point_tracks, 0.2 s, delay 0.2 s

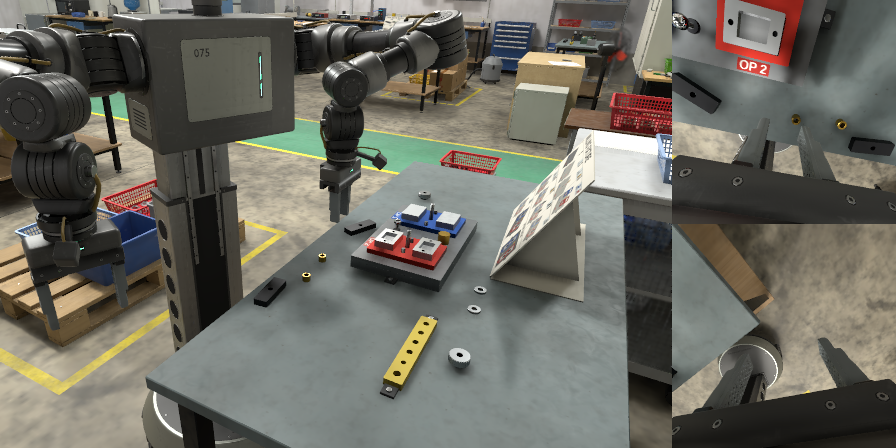R -354 121 692, -3 90 43, -79 24 -56, 80. L 8 -25 1094, -3 90 44, -46 38 -80, 36. Base. Camera 1422, 3 -90 -44
0: (70.2, 232.4, 0.640)
1: (124.0, 295.7, 0.720)
2: (48.4, 319.8, 0.663)
10: (340.5, 161.6, 1.041)
11: (333.0, 216.6, 1.072)
12: (344.2, 207.8, 1.116)
base: (0.000, 0.000, 0.000)

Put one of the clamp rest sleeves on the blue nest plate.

0: (70.4, 232.4, 0.640)
1: (124.2, 295.7, 0.720)
2: (48.6, 319.8, 0.663)
10: (324.1, 186.7, 1.052)
11: (316.8, 240.5, 1.082)
12: (328.6, 230.9, 1.126)
